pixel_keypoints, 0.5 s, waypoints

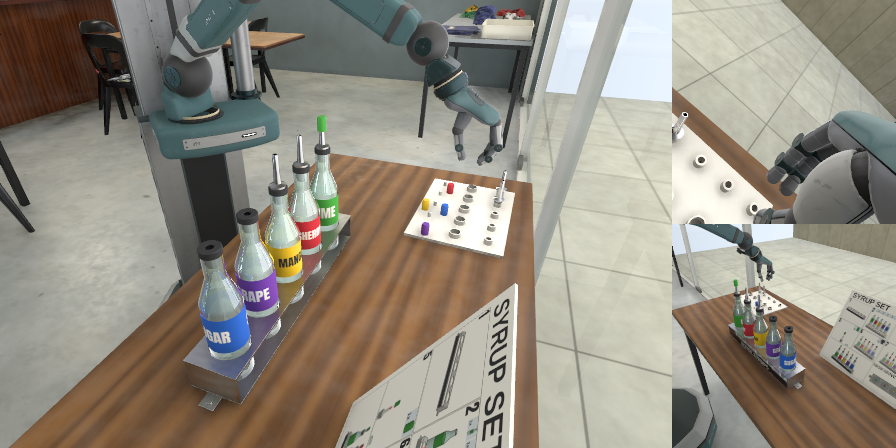R 278 -140 824, 0 84 54, 92 21 -33, 23, tips 16 28 124, 24 66 125, 7 65 125. Base. Camera 506, -1 -84 -54

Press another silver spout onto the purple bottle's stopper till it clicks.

R679343643657416628676419636t500500500i500501500m500500500
